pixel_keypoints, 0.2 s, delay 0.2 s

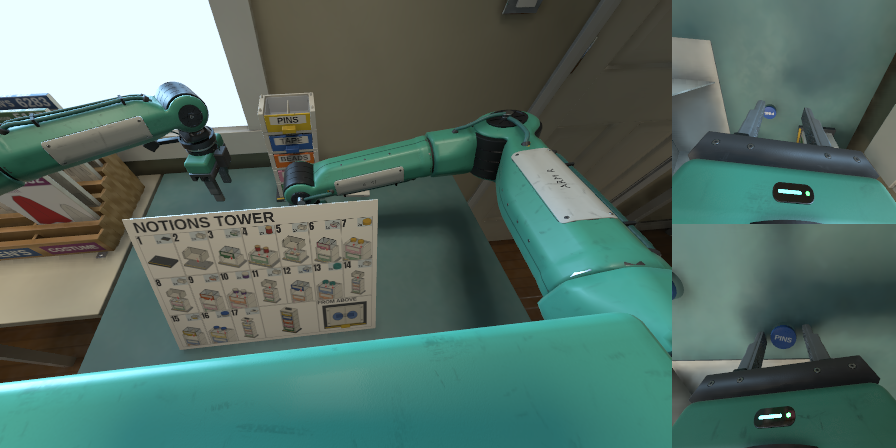R -71 39 672, 0 58 82, 96 -22 15, 54. L -287 -93 627, 0 60 80, 0 -80 60, 55. Base. Head -6 54. Camera 586, 0 -58 -81

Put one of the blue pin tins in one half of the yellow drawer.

R469478495464522499482516493 L368386501392430501384461501 B500500500 E500500
